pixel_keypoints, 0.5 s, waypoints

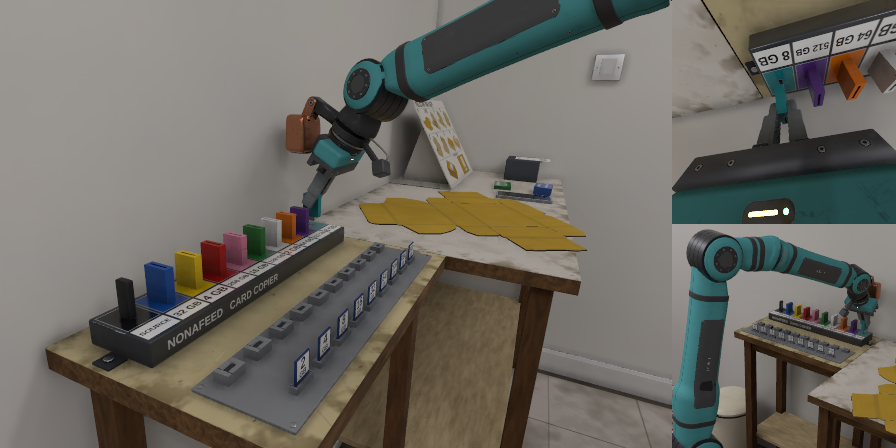R -44 -46 771, -49 75 45, -43 24 -87, 11. Camera 258, 4 -96 -29

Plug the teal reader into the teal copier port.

R507382499477461493472464505
